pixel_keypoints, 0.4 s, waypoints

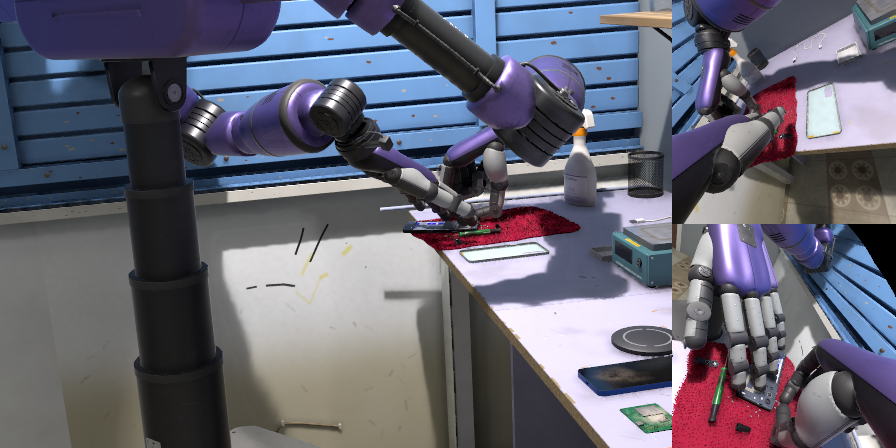R 306 -9 2021, 3 98 20, -94 -4 35, 0, tips 28 72 195, 31 99 198, 12 78 112, -17 74 101, -38 72 92. L 145 54 1841, 2 98 21, -77 15 -62, 51, tips 97 -182 130, 47 -251 169, 8 -268 178, -31 -254 171, -70 -215 149. Camera 526, -7 -97 -25

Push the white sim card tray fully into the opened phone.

R637413501641493500633492501t501503499i500497499m500500500r500500499l501500500 L569453503557544501580537500t500499500m497504505r500501500l499500500
